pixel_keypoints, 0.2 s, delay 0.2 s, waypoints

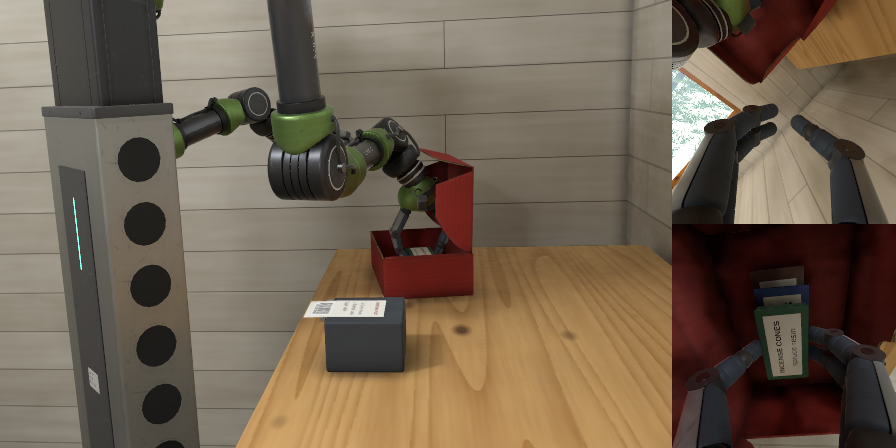R 171 56 1482, 4 98 20, -100 5 -3, 45, tips 0 -30 145, 12 32 146, -12 32 146. L 24 -164 1619, 97 23 0, -11 45 89, 14, tips 0 16 146, 12 -15 147, -12 -15 146. Base. Camera 1187, -4 -98 -19

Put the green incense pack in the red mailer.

R583453500602540500566542500t500496500i500504500m500504500 L457368500509394501511380498t500500500i500499500m500499501 B500500500
